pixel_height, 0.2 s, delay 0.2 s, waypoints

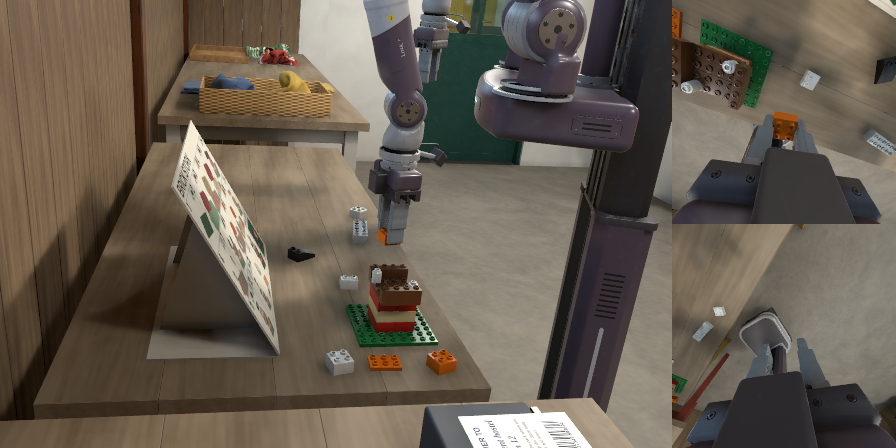R 248 202 1656, 0 100 0, 54 0 84, 37. L 125 402 1053, -1 100 1, -36 -1 93, 30. Base. Camera 525, 2 35 94, 100 -7 0

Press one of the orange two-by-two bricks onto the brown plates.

R426076323500500500500 L395246130499511500470 B500500500
